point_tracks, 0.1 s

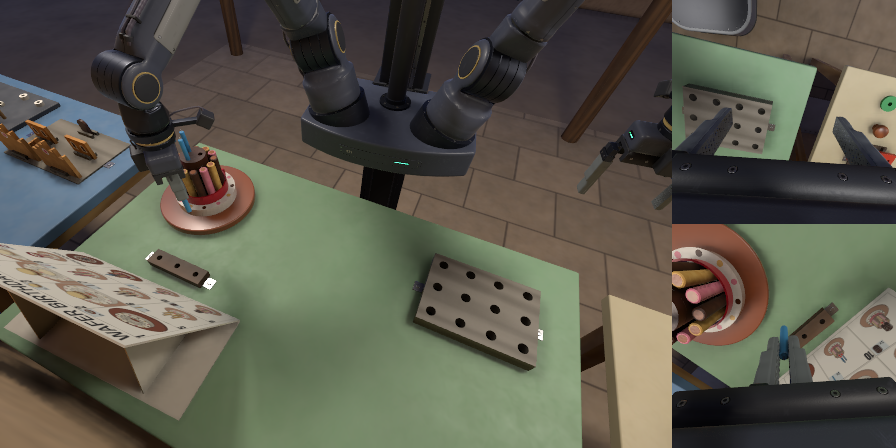R -304 -64 644, -3 63 77, 45 70 -55, 9. L 491 -53 566, -3 62 78, 96 24 -15, 110. Base. Camera 659, 3 -62 -78
0: (155.4, 139.4, 0.551)
1: (177.9, 185.5, 0.652)
2: (180.7, 195.1, 0.636)
10: (680.5, 134.1, 0.472)
11: (663.3, 201.0, 0.556)
12: (580.5, 183.9, 0.576)
base: (0.000, 0.000, 0.000)

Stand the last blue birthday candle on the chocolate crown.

0: (155.6, 107.7, 0.553)
1: (178.2, 158.3, 0.654)
2: (181.0, 167.1, 0.638)
10: (680.6, 134.1, 0.472)
11: (663.3, 201.1, 0.556)
12: (580.5, 184.0, 0.576)
